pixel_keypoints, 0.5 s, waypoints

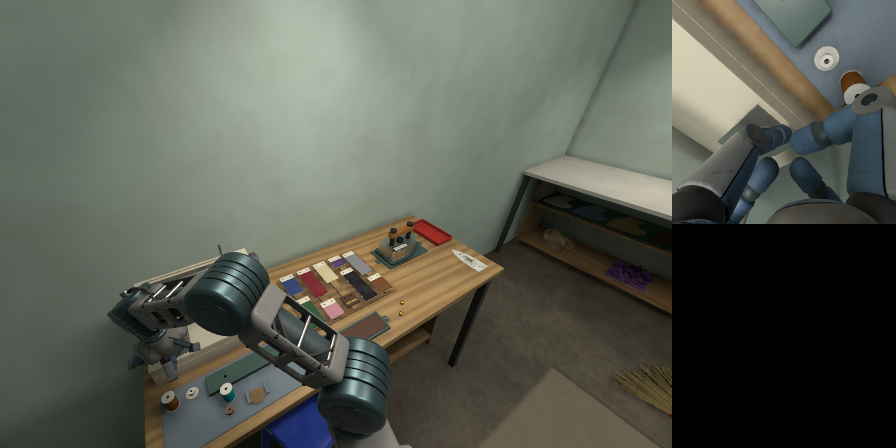R -443 355 735, -15 68 72, -85 29 -45, 2, tips 0 -1 158, 21 0 124, 0 21 124, -20 0 124. Base. Camera 804, 0 -84 -54

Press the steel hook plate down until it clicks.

R323668500344689503331697497t500474500i500500501m500484504r519500499 B500500500
